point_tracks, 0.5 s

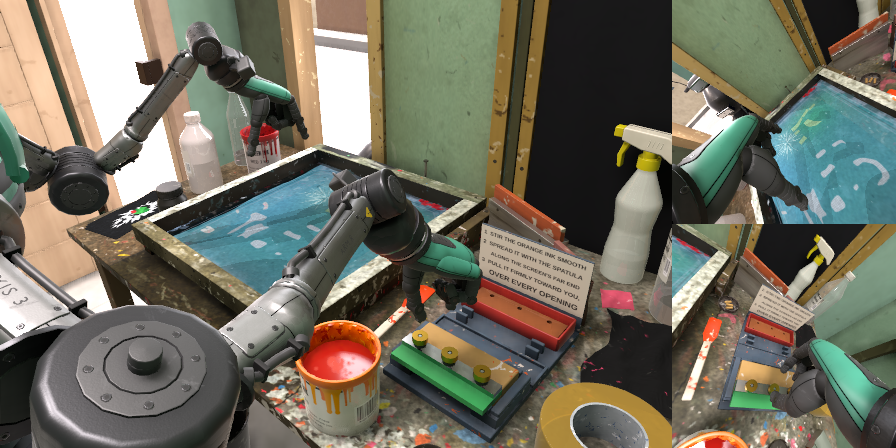R 132 109 692, 6 85 52, 90 -27 34, 18, tips 15 23 124, 15 70 126, 6 43 74, -10 40 66, -22 39 59. L -107 -155 988, 7 86 51, -81 35 -48, 72, tips 15 12 123, 16 -105 124, 6 -44 76, -10 -40 73, -22 -38 68. Base. Camera 597, -7 -86 -51
0: (439.3, 228.4, 0.630)
1: (423.1, 310.5, 0.686)
2: (447.5, 301.2, 0.699)
3: (0.015, 0.023, 0.124)
4: (0.015, 0.070, 0.126)
5: (0.006, 0.043, 0.074)
6: (-0.010, 0.040, 0.066)
7: (-0.022, 0.039, 0.059)
10: (269.7, 76.7, 0.927)
11: (256.6, 147.3, 0.966)
12: (298.6, 134.1, 1.010)
13: (0.015, 0.012, 0.123)
14: (0.016, -0.105, 0.124)
15: (0.006, -0.044, 0.076)
16: (-0.010, -0.040, 0.073)
17: (-0.022, -0.038, 0.068)
base: (0.000, 0.000, 0.000)

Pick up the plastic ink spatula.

0: (433.9, 218.4, 0.639)
1: (418.4, 300.8, 0.693)
2: (441.6, 291.0, 0.708)
7: (-0.021, 0.039, 0.059)
10: (269.9, 80.3, 0.922)
11: (261.3, 149.2, 0.970)
12: (296.3, 138.6, 1.000)
13: (0.015, -0.001, 0.124)
14: (0.015, -0.090, 0.123)
15: (0.006, -0.044, 0.074)
16: (-0.010, -0.040, 0.066)
17: (-0.021, -0.039, 0.060)
